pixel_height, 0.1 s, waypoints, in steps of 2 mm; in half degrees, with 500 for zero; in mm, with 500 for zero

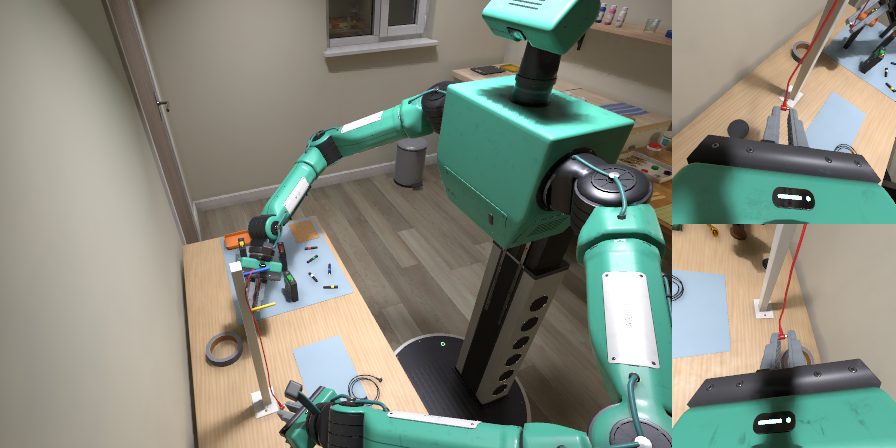R -224 769 663, -12 64 -76, -86 -45 -25, 12. L -107 763 386, -59 65 49, 63 -1 78, 12. Camera 1734, -1 60 80, 100 1 0

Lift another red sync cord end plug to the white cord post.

R258324472497500500488 L283396477499500500488
